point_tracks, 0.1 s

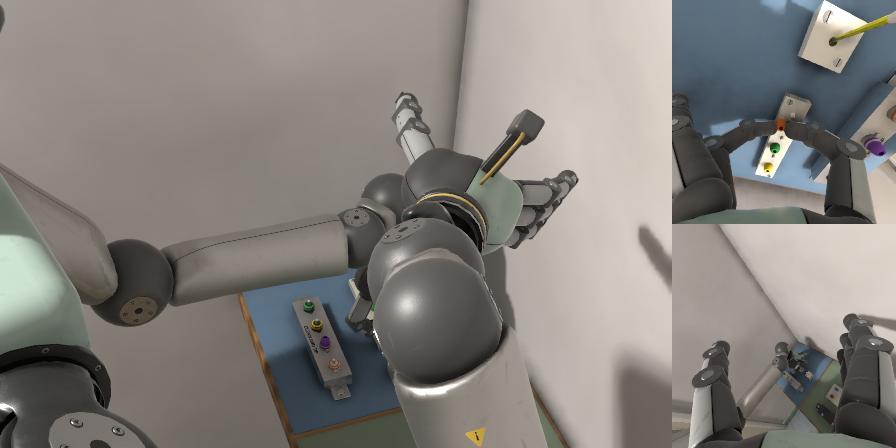R 122 -59 892, 27 -40 88, 83 55 0, 126, tips 0 -75 145, 23 74 147, 0 74 147, -23 74 147. L 69 146 1486, 0 74 67, -83 38 -42, 6, tips 0 10 128, 23 -100 131, 0 -14 129, -23 -101 131. Base. Camera 1902, 1 -74 -67
0: (454.1, 208.9, 0.787)
1: (406.7, 107.1, 0.892)
2: (549.3, 201.6, 0.891)
3: (0.000, -0.075, 0.145)
4: (0.023, 0.074, 0.147)
5: (0.000, 0.074, 0.147)
6: (-0.023, 0.074, 0.147)
10: (386.5, 265.4, 1.405)
11: (375.9, 329.2, 1.481)
12: (390.9, 321.4, 1.492)
13: (0.000, 0.010, 0.128)
14: (0.023, -0.100, 0.131)
15: (0.000, -0.014, 0.129)
16: (-0.023, -0.101, 0.131)
base: (0.000, 0.000, 0.000)

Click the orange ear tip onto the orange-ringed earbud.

0: (453.6, 208.5, 0.786)
1: (406.2, 107.1, 0.892)
2: (549.0, 201.4, 0.891)
10: (386.1, 264.3, 1.404)
11: (377.3, 327.2, 1.481)
12: (388.7, 321.3, 1.489)
13: (0.000, 0.006, 0.126)
14: (0.023, -0.094, 0.136)
15: (0.000, -0.007, 0.125)
16: (-0.023, -0.095, 0.136)
